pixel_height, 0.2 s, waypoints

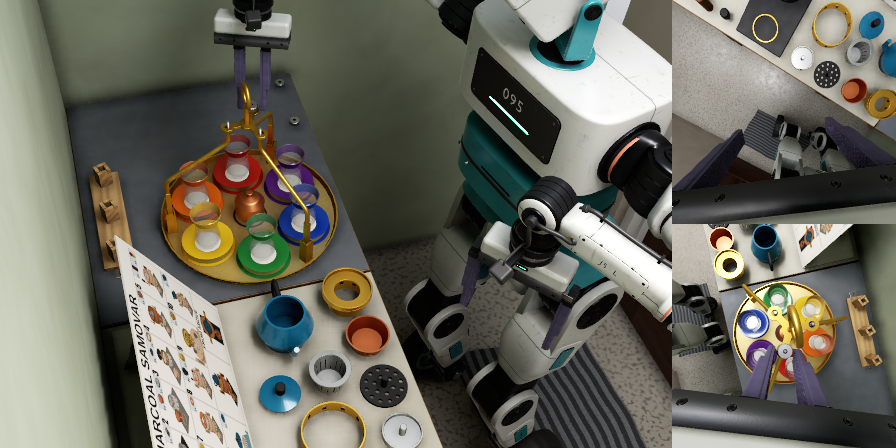R -97 1079 1199, -1 97 -23, -100 1 8, 28. L 318 1094 750, 0 100 0, -83 0 55, 128. Base. Camera 1352, 4 76 65, 100 -5 0

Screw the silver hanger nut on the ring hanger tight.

R250101272501442501500 L506317258 B500500500
